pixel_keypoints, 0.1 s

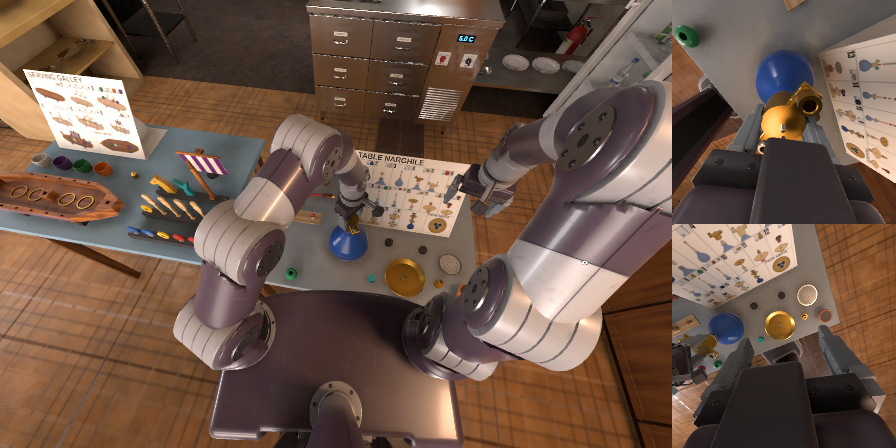R 334 -50 641, 5 37 93, 92 35 -19, 94. L 47 -15 839, 1 49 87, 73 -60 33, 56. Base. Camera 931, 0 -49 -87

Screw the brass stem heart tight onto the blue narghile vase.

R655431501608458501654480500 L515462502520484500506501504 B500500500
